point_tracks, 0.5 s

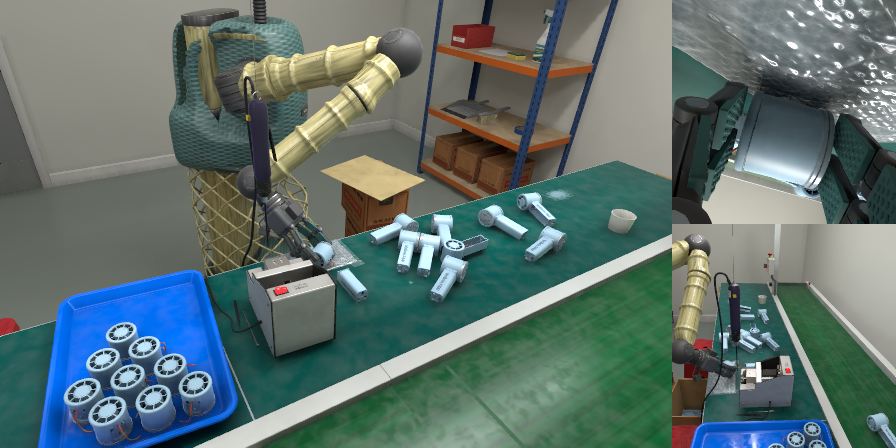R -52 69 1099, 66 75 6, 44 -45 77, 60. Camera 672, 2 -85 -52
0: (282.9, 214.8, 1.092)
1: (306.7, 258.6, 1.069)
2: (321.8, 242.8, 1.130)

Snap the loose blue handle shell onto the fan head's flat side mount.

0: (295.8, 207.9, 1.063)
1: (308.7, 257.8, 1.066)
2: (323.7, 241.8, 1.128)
